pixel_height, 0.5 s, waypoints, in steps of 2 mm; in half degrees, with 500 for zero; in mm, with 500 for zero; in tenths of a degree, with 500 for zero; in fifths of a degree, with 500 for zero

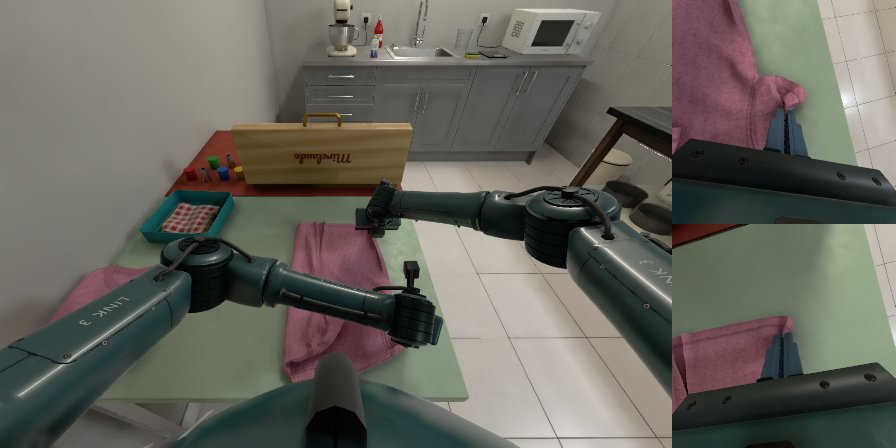R 105 529 542, 0 87 50, 100 0 0, 2. L 147 528 268, 21 87 44, 90 0 -43, 3. Base. Head 0 43. Camera 1347, 0 68 73, 100 0 0

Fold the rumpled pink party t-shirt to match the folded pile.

R370227413500500496501 L401314418496494494501 B499500500
